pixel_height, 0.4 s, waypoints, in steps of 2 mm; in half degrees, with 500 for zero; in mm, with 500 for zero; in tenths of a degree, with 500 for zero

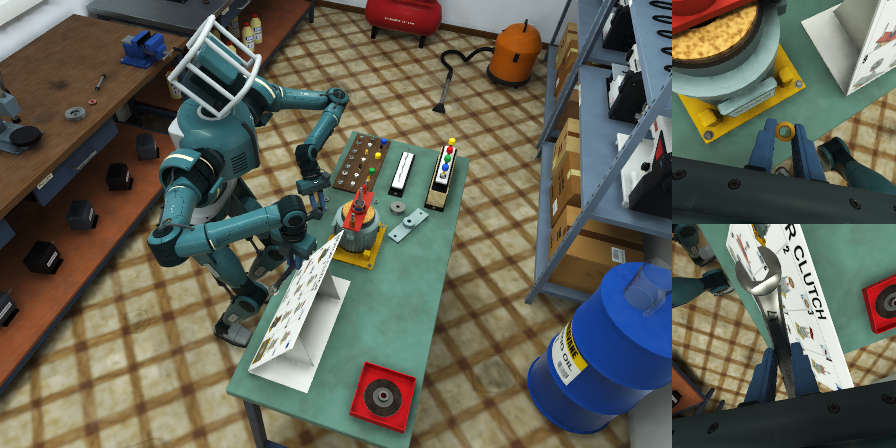R -68 1050 762, 0 100 0, 86 0 -50, 17. L -7 1254 1148, 24 87 -43, -87 0 -49, 19. Base. Camera 2150, 3 76 65, 100 -4 0

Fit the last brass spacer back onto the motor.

R294261551500500500483 L343172517500448500481 B500500500
